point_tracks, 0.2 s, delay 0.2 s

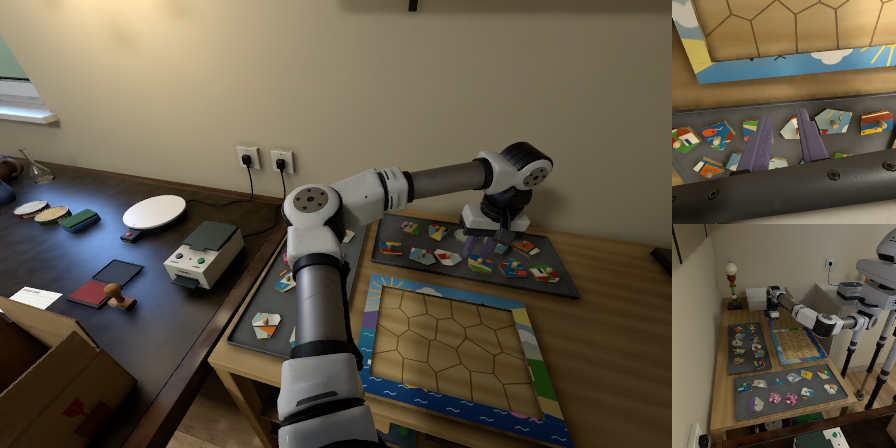R 318 65 608, 1 73 68, -99 -7 8, 28. Base. Camera 561, 0 -78 -62
0: (496.3, 211.5, 0.526)
1: (485.8, 252.4, 0.606)
2: (464.1, 250.8, 0.610)
base: (0.000, 0.000, 0.000)

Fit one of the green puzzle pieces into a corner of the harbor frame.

0: (452.7, 192.0, 0.633)
1: (448.6, 227.7, 0.716)
2: (430.4, 226.9, 0.719)
